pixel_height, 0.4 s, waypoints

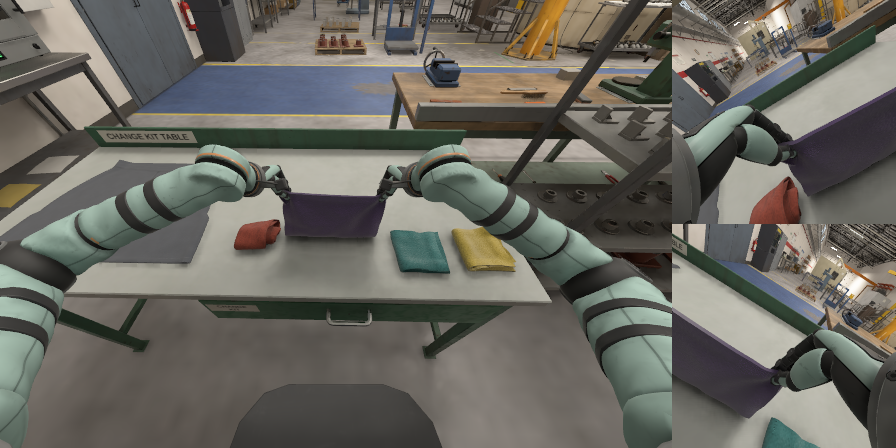R 109 364 408, -31 94 14, 4 -13 99, 0, tips 10 31 105, 18 38 104, 4 42 106. L -118 364 409, 31 94 14, 5 13 -99, 0, tips 13 -34 104, 18 -42 105, 3 -41 105. Base. Head 0 42. Camera 752, 0 76 65, 100 0 0

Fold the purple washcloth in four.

R381211366500500498500t508541475i495476484m501485491 L286211366500501502500t507462476i496526485m501513493 B500500500 E499500
